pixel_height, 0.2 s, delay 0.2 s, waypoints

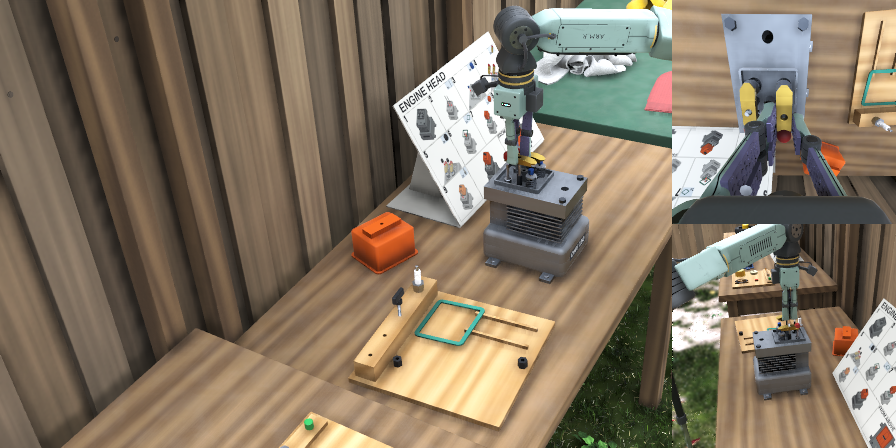R 250 852 1452, 0 100 0, -56 0 -83, 16. Base. Camera 1088, -6 56 83, 99 11 0

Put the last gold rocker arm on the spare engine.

R515158221500500500484 B499500500
